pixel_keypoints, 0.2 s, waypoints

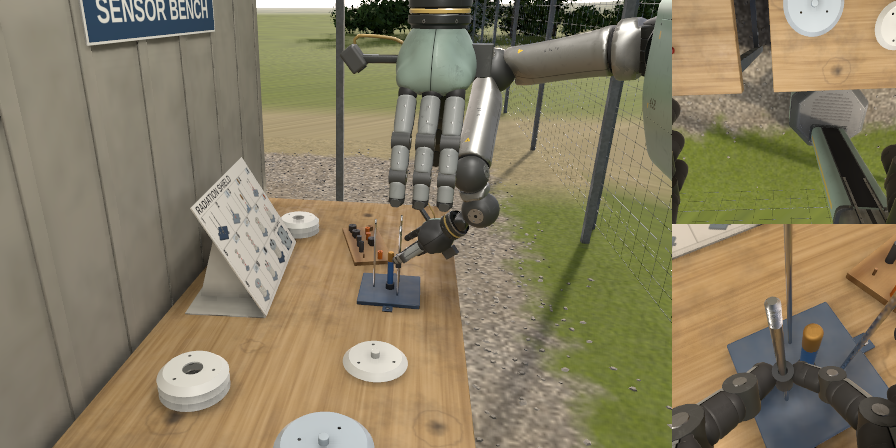R 154 77 1254, -63 46 63, 53 -34 78, 7, tips 0 -14 144, 23 77 145, 0 11 146, -23 78 145. L 101 -57 576, 0 92 38, 27 -37 89, 126, tips 0 76 145, 23 -74 147, 0 -74 147, -23 -74 147. Base. Camera 660, 0 -93 -38

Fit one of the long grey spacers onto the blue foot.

R600536512561571514564566509t500510496i500500500m500483492r500500500 L599248500
